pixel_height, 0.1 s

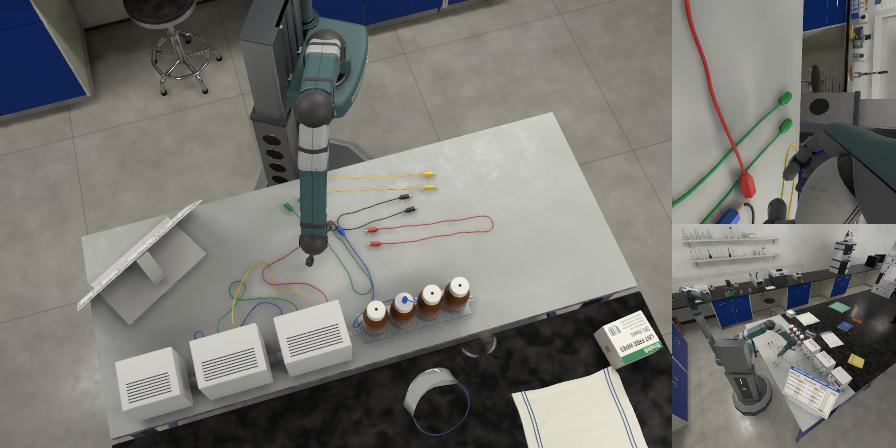R -77 1893 868, 54 77 34, -64 11 76, 13, tips 17 27 106, 18 67 108, 6 43 74. Base. Camera 1943, -3 91 41, 100 3 0

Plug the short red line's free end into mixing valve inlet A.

R328220031505509511501t500500500i500500500m500500500
